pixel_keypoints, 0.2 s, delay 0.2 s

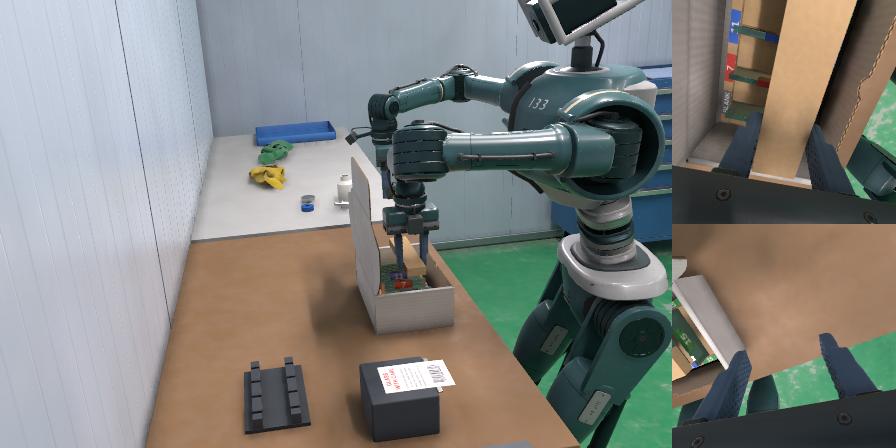R 128 -87 1644, 6 94 33, 4 -33 94, 64. L 163 79 1398, 6 94 34, 99 -11 11, 40. Base. Camera 687, -6 -94 -34

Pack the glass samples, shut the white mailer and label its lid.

R547378500 L568491503580566502557571503 B500500500
